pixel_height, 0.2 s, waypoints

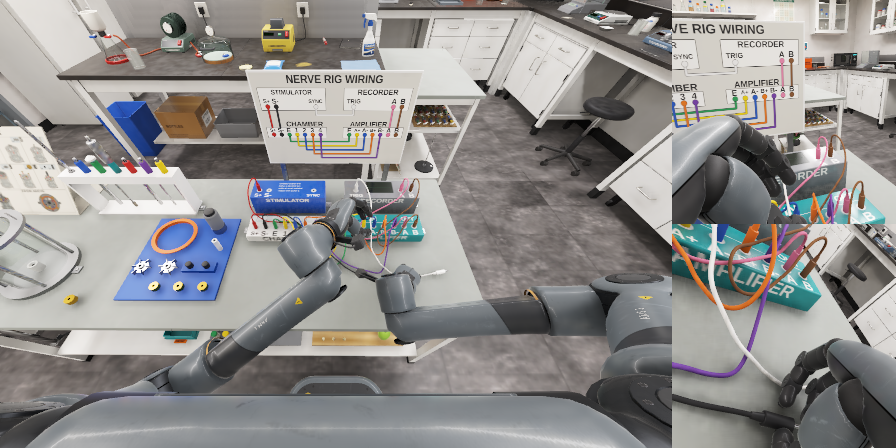R 178 662 278, -1 100 0, 67 1 75, 8, tips 17 29 107, 25 64 109, 6 44 75, -13 40 67. L 75 452 358, 62 75 23, 3 28 -96, 27, tips 17 -25 123, 25 -69 124, 6 -68 124, -13 -40 67. Base. Head 0 52. Camera 661, 0 79 62, 100 0 0

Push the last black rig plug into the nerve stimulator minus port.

R395287000500500500501t500500500i500500500m500500501r500500500 L365222209500500500501t500500500i500500500m500500500r500500500 B500500500
